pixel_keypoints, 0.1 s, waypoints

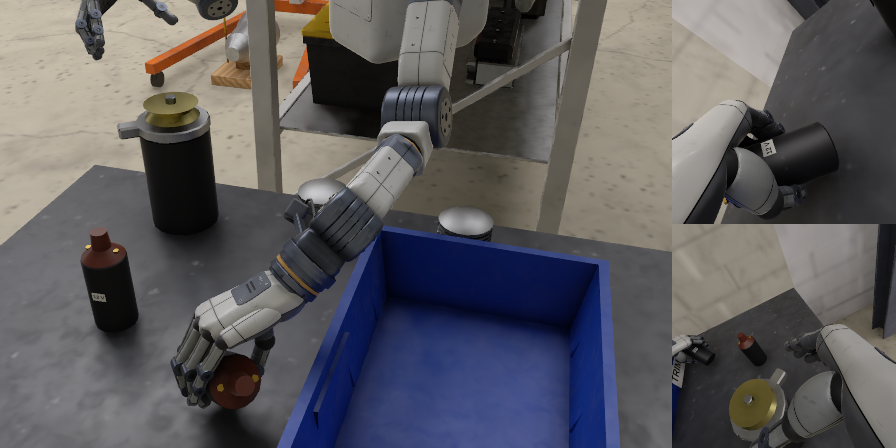R -295 -285 1050, 56 82 -16, -77 43 -47, 96, tips 15 -12 123, 21 106 124, 4 106 125, -13 107 122, -28 104 102. L -124 172 777, -17 93 34, 92 3 38, 42, tips 16 -18 124, 20 -78 125, 3 -74 125, -12 -71 122, -27 -86 110. Camera 627, 0 -83 -55

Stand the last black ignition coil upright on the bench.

R259129500 L401596508408741503366744511t503457483i500527493m501514495r500505498l501500500
